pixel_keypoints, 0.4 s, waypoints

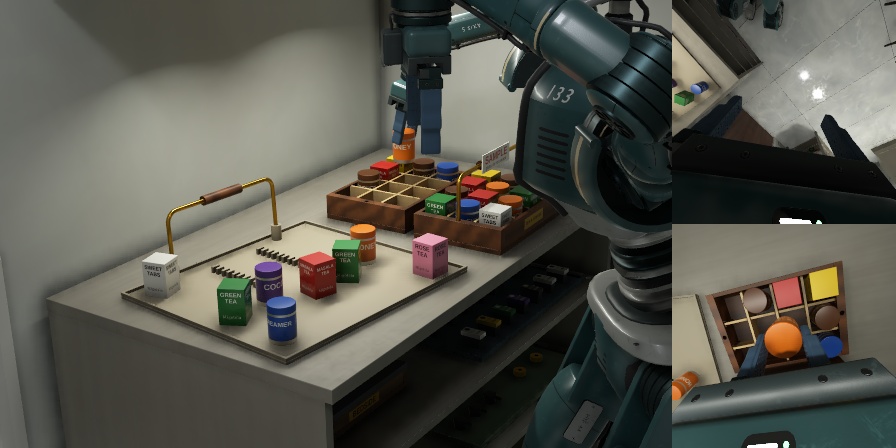R 140 -182 2288, -16 87 46, 57 -30 76, 44. L 99 -108 1269, 3 94 35, 7 34 -94, 110. Base. Camera 776, -3 -94 -35

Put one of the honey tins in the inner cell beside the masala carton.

R583289507565375508578365505 L585198500
